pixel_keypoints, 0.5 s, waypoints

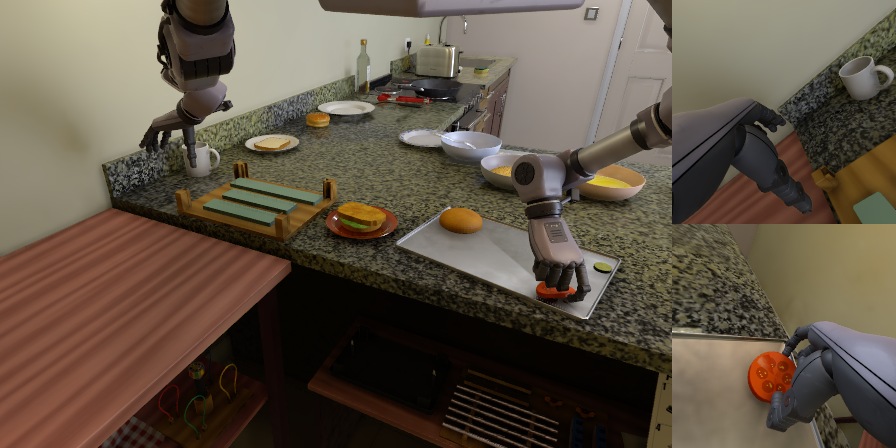R 415 124 845, 1 88 47, 17 46 -87, 33, tips 15 15 110, 24 82 115, 5 44 70, -11 41 62, -27 38 57. L -401 -174 1115, -20 83 53, 84 42 -34, 96, tips 15 12 123, 26 -105 124, 5 -106 125, -16 -106 122, -40 -102 103. Base. Camera 530, -1 -88 -47

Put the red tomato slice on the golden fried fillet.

R733498488709570492727596485t500498502i500497498m500500504r500499504l500499503 L341327500
